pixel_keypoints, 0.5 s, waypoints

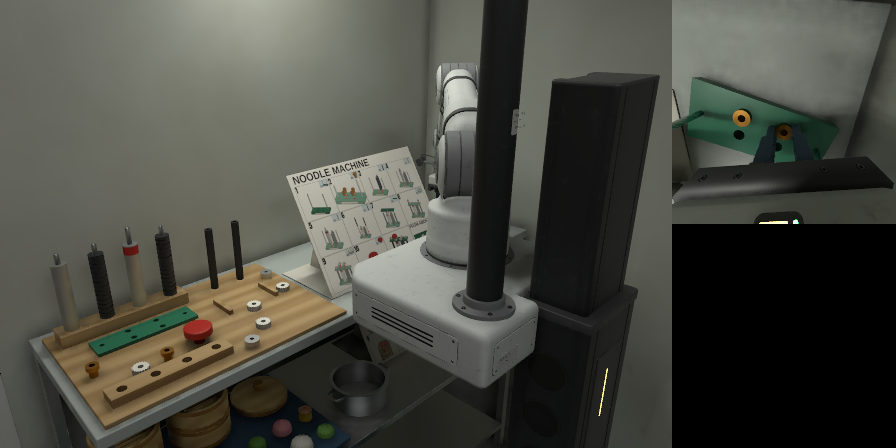R 331 -42 1698, 1 94 33, 62 -26 74, 21. Base. Camera 594, -3 -94 -35

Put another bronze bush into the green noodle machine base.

R606423500600482498608475502 B500500500
